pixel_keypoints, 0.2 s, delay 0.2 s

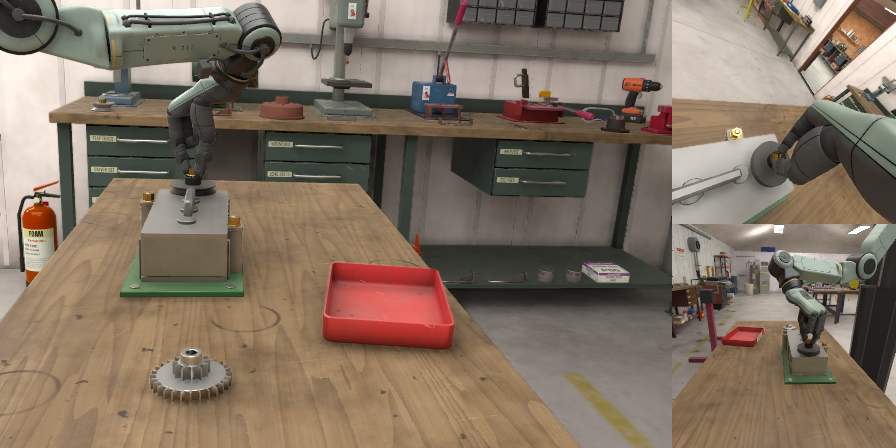R -250 -103 1188, -5 96 27, -80 -20 57, 2, tips 19 41 148, 21 70 150, 8 54 76, -13 52 68. Base. Camera 364, 6 -96 -26

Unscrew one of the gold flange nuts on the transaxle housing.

R357307499360412501354410498t502512496i502485495m500500500r500500500 B500500500
